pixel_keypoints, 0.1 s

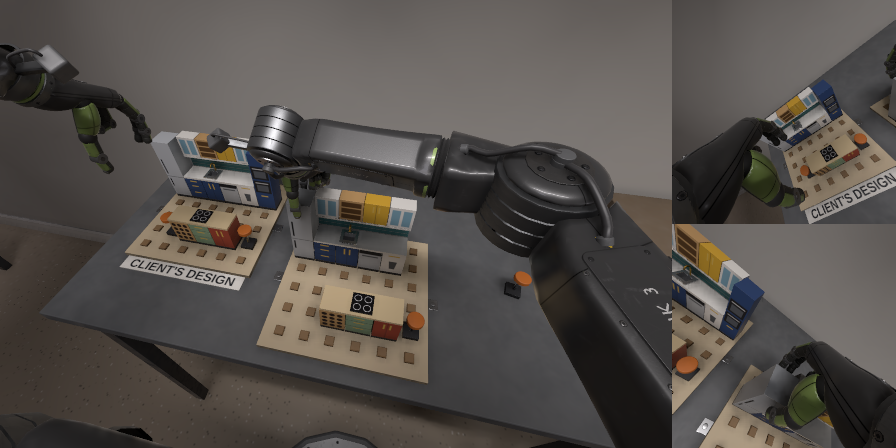R -66 -50 586, 0 69 72, 21 -71 68, 59, tips 15 9 124, 24 83 125, 6 83 125, -10 41 60, -22 40 55. L -362 -127 502, 1 68 73, -19 72 -67, 75, tips 15 -2 124, 24 -92 125, 6 -92 125, -10 -40 66, -21 -40 59. Base. Head 12 47. Camera 576, 0 -68 -73

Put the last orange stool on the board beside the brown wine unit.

R460372479460472485471437479t500501500i500501500m500501500r500499505l501499504 L245279500271411503306368497t500500500i500500500m500500500l500500500 B500500500
